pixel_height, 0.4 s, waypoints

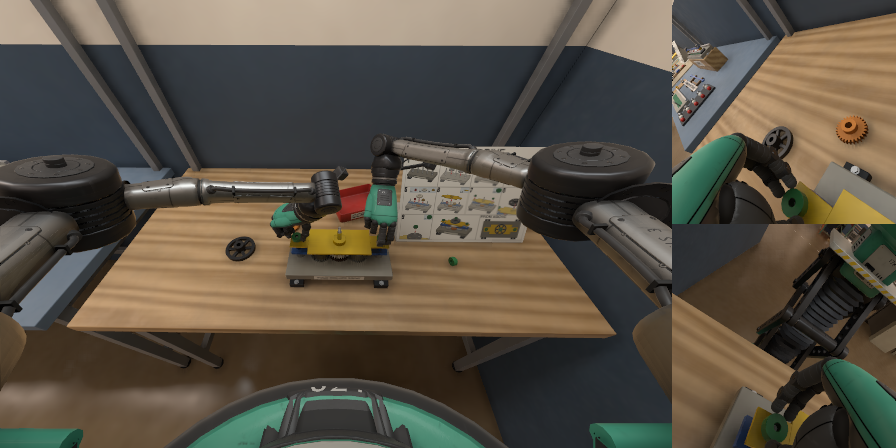R 125 464 372, 1 100 0, -11 0 -99, 24, tips 14 26 124, 24 66 125, 5 66 125, -10 43 56, -22 42 51. L -106 464 374, -1 100 0, 89 1 -45, 24, tips 14 -26 125, 24 -66 125, 6 -65 126, -10 -42 56, -22 -42 51. Base. Head 0 47. Camera 604, 0 75 66, 100 0 0

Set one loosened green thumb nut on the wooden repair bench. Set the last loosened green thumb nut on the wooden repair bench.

R382233143501580500511t501495500i500506500m501507500r500498507l501498506 L295232144500580500511t500505500i500494500m500493500r500503505l501503504 B500500500 E500499
